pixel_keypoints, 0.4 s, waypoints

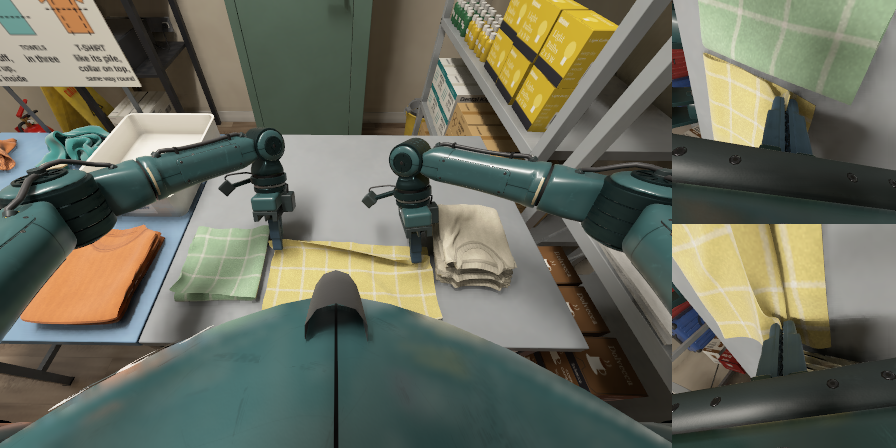R 169 67 579, 16 90 41, 8 -43 90, 2. L -126 42 598, 5 92 39, 7 -39 92, 2. Base. Head 0 53. Camera 1346, 0 -61 -79

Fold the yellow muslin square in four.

R573471516577551519576545509 L434452514443528507442532518
